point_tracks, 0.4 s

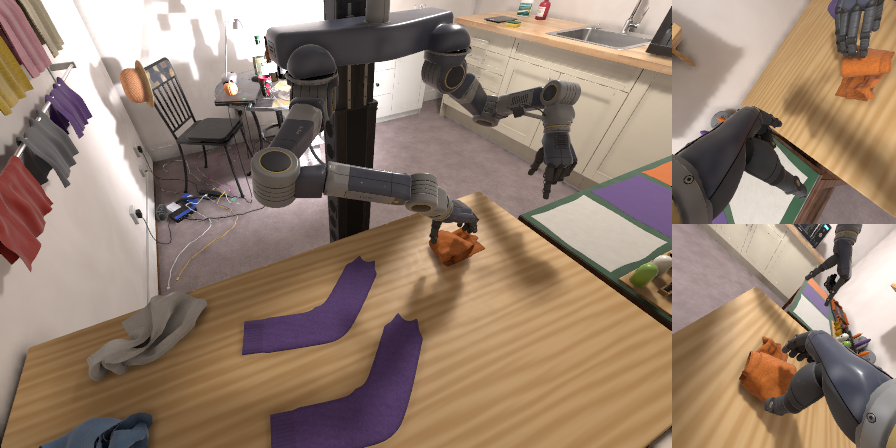R 300 22 838, 15 69 70, 87 -43 24, 79, tips 15 0 124, 21 94 125, 4 94 125, -13 95 122, -27 94 107. L 574 -115 886, 3 74 67, 9 -67 74, 70, tips 15 12 123, 15 -103 125, 6 -43 74, -10 -40 66, -22 -39 60. Base. Camera 1449, -3 -74 -67
0: (452.7, 197.3, 0.753)
1: (432.6, 239.3, 0.825)
2: (461.6, 223.1, 0.850)
3: (0.015, 0.000, 0.124)
4: (0.021, 0.094, 0.125)
5: (0.004, 0.094, 0.125)
6: (-0.013, 0.095, 0.122)
7: (-0.027, 0.094, 0.107)
10: (557.0, 143.6, 0.806)
11: (532.1, 173.5, 0.919)
12: (544.3, 191.8, 0.853)
13: (0.015, 0.012, 0.123)
14: (0.015, -0.103, 0.125)
15: (0.006, -0.043, 0.074)
16: (-0.010, -0.040, 0.066)
17: (-0.022, -0.039, 0.060)
base: (0.000, 0.000, 0.000)

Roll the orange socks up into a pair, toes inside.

0: (445.0, 206.0, 0.759)
1: (430.0, 245.6, 0.841)
2: (461.1, 225.6, 0.853)
3: (0.015, -0.003, 0.124)
4: (0.021, 0.097, 0.125)
5: (0.004, 0.097, 0.125)
6: (-0.013, 0.097, 0.122)
7: (-0.028, 0.098, 0.106)
10: (557.0, 143.5, 0.806)
11: (532.1, 173.4, 0.919)
12: (544.4, 191.7, 0.853)
14: (0.015, -0.106, 0.124)
17: (-0.021, -0.039, 0.060)
